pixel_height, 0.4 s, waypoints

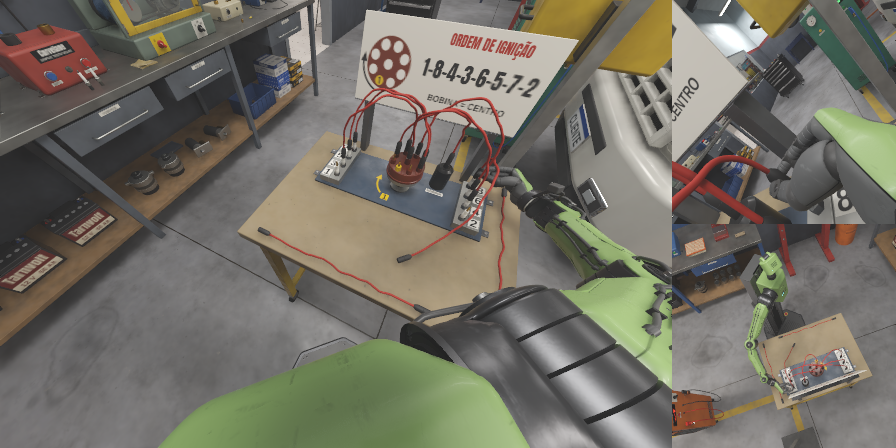R 460 494 528, -81 20 56, 57 6 82, 1, tips 17 36 124, 16 60 125, 7 45 63, -10 43 56. Base. Head -18 56. Camera 600, 0 83 56, 100 0 0

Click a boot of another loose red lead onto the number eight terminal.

R480173101498499501499t502526489i504474488m500499501r500500500 B500500499
